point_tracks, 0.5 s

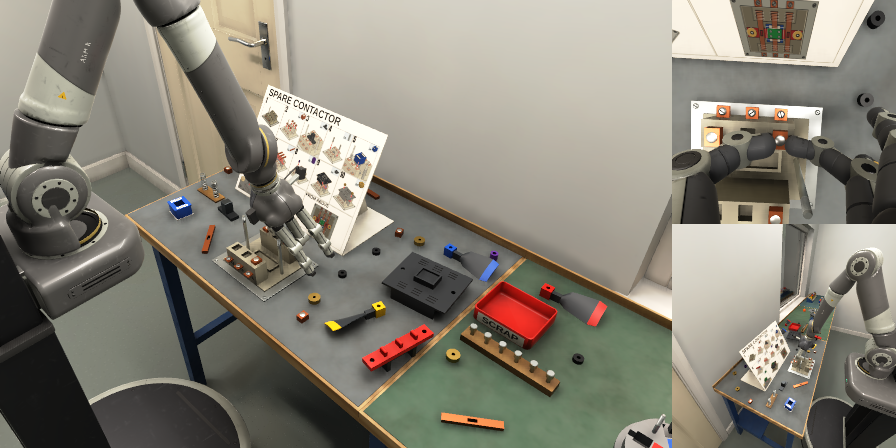R -106 37 1225, 20 65 73, 71 42 -57, 8, tips 0 -21 159, 30 97 175, 0 11 161, -30 97 175. Base. Camera 831, -1 -80 -60
0: (273.4, 203.7, 1.137)
1: (284.3, 236.7, 1.233)
2: (292.5, 242.1, 1.217)
3: (0.000, -0.021, 0.159)
4: (0.030, 0.097, 0.175)
5: (0.000, 0.011, 0.161)
6: (-0.030, 0.097, 0.175)
base: (0.000, 0.000, 0.000)

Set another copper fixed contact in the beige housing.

0: (273.3, 197.0, 1.124)
1: (279.9, 227.7, 1.229)
2: (297.8, 240.2, 1.192)
3: (0.000, -0.035, 0.158)
4: (0.030, 0.119, 0.162)
5: (0.000, 0.031, 0.161)
6: (-0.030, 0.115, 0.164)
